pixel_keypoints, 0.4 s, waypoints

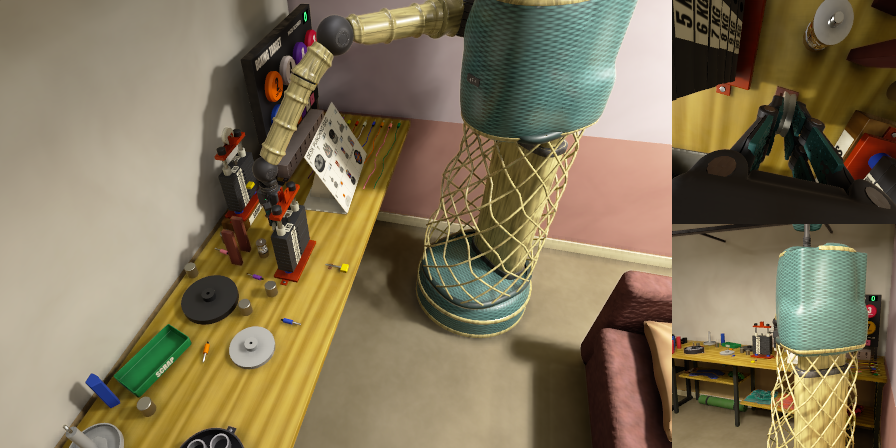R -225 -19 1650, 7 73 68, -95 -16 27, 13. Base. Camera 1194, -7 -72 -69

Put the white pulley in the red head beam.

R427418413436461418431460417 B500500500
